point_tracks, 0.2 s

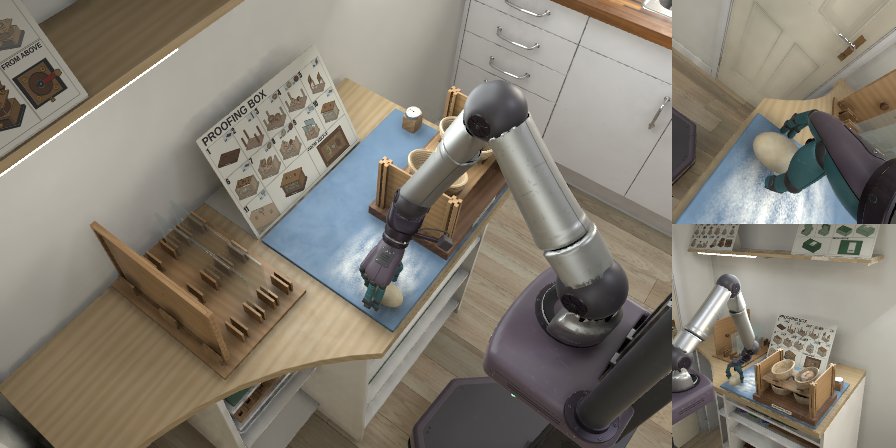R 109 154 1404, 1 57 82, -58 67 -46, 71, tips 15 3 125, 24 89 126, 6 89 125, -10 41 60, -22 40 55. Base. Camera 1283, -1 -57 -82
0: (386.0, 263.0, 1.306)
1: (393.6, 276.0, 1.426)
2: (371.9, 304.8, 1.383)
3: (0.015, 0.003, 0.125)
4: (0.024, 0.089, 0.126)
5: (0.006, 0.089, 0.125)
6: (-0.010, 0.041, 0.060)
7: (-0.022, 0.040, 0.055)
base: (0.000, 0.000, 0.000)

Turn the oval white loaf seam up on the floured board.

0: (386.0, 262.8, 1.306)
1: (393.3, 276.2, 1.425)
2: (372.2, 304.3, 1.384)
3: (0.015, 0.005, 0.125)
4: (0.024, 0.088, 0.126)
6: (-0.010, 0.042, 0.063)
7: (-0.022, 0.040, 0.058)
